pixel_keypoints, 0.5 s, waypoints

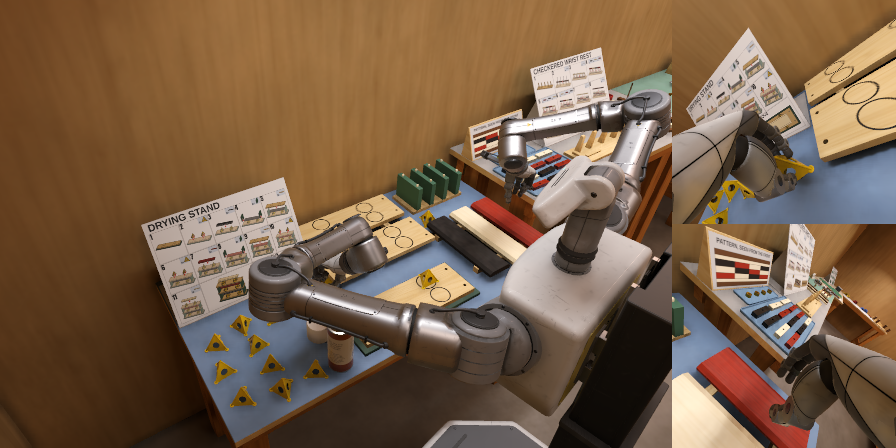R 565 -92 1613, 1 78 62, 74 -43 53, 40, tips 14 23 134, 26 79 135, 7 79 135, -11 44 71. L -29 167 1432, -19 75 64, 76 53 -39, 22, tips 16 -32 133, 26 -70 135, 7 -70 135, -10 -44 65. Base. Camera 1085, -1 -78 -62

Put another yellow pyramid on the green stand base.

R683408500t500499500i500500501m500499500r500500500 L551525488545577488536572480t500496500i500501500m500501500r499499499 B500499501
